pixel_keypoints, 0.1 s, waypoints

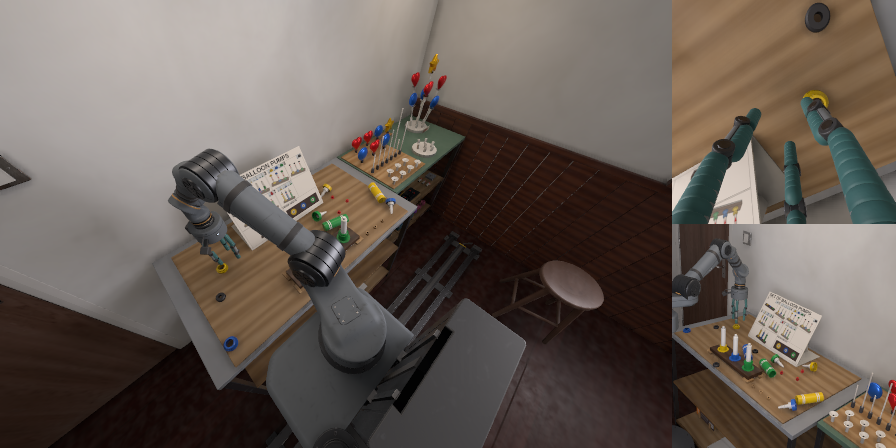R -419 120 872, 2 64 77, -58 63 -51, 60. Base. Camera 848, 0 -63 -78

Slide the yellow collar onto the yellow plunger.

R366527501388542502371564502 B500501500
